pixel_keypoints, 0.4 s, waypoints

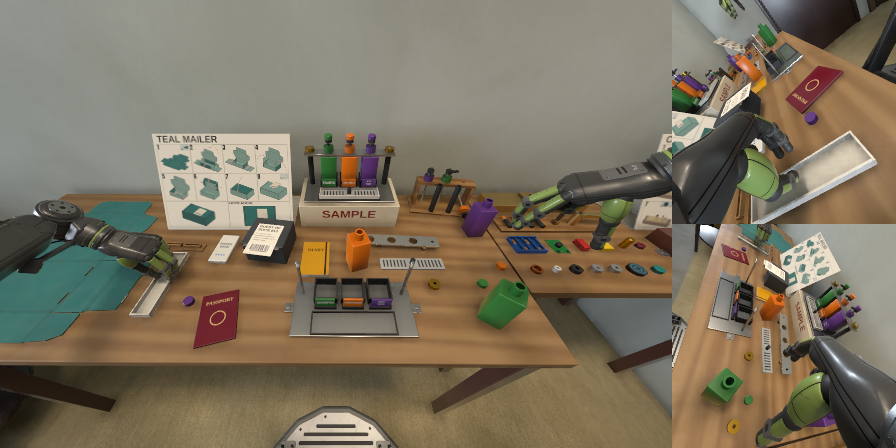R 399 15 406, 0 73 68, -88 -32 34, 96, tips 15 -12 123, 23 106 124, 6 106 125, -10 40 66, -21 39 60. L -446 129 576, 16 72 68, -99 12 11, 23, tips 15 -28 124, 24 -66 125, 6 -66 125, -10 -41 66, -22 -39 59. Base. Head 0 43. Camera 529, 0 -73 -68

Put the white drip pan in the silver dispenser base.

R773424502758527502681495502t500500500i499500500m499500500r500500500l500500501 L295533519324578515336577517t500496500i500504500m500505500r500500500l500500499 E500500
